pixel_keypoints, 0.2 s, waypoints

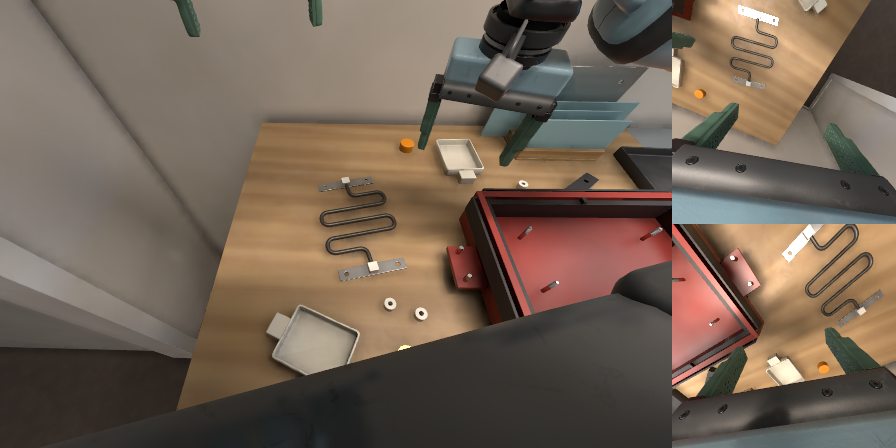R 177 -107 373, 0 56 83, -95 -26 18, 100. L -80 -207 266, -1 57 82, -97 19 -14, 110. Base. Head -14 55. Camera 420, 0 -57 -82

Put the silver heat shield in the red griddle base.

R688228539671378538608353533 L373056500 B500500500
